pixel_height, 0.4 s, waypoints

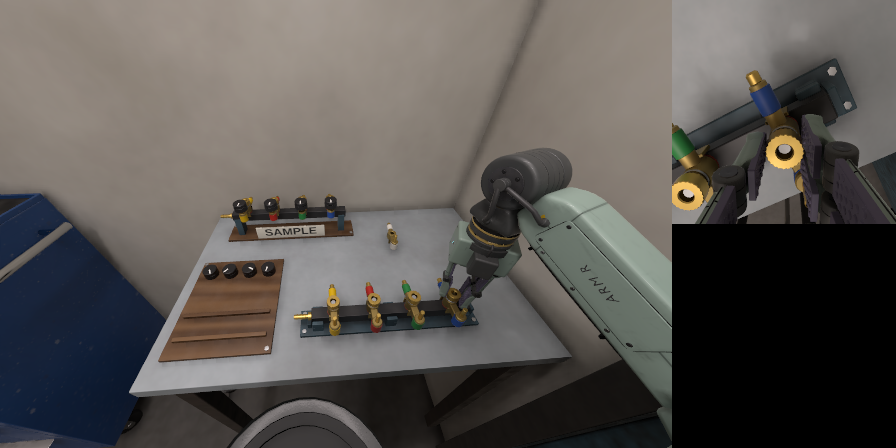R 234 383 253, -1 100 0, 92 1 -40, 24. Base. Camera 468, 0 64 77, 100 0 0

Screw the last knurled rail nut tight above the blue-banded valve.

R455290087500398500515 B499500500
